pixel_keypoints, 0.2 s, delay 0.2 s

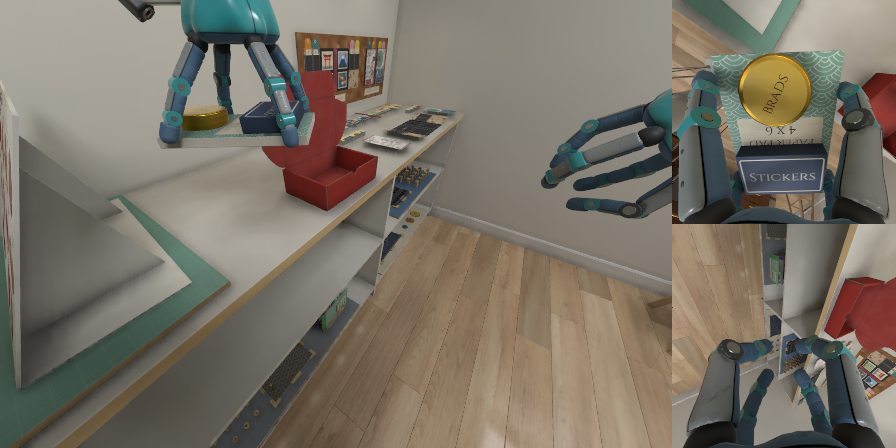R 280 -50 266, -24 30 92, -5 -95 29, 38, tips 0 -26 123, 26 0 123, 0 26 123, -26 0 123. L -99 -119 267, -1 79 61, -69 -45 57, 126, tips 0 72 122, 86 0 116, 0 -79 119, -76 0 120. Base. Head 0 38. Camera 1120, 0 -79 -62

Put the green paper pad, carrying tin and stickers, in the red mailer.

R899314494744472494724402499t500500500i500500500m500501500r499500500 L387134491393334490451368498t498496501i497491502m496549507r539488506 B500504448
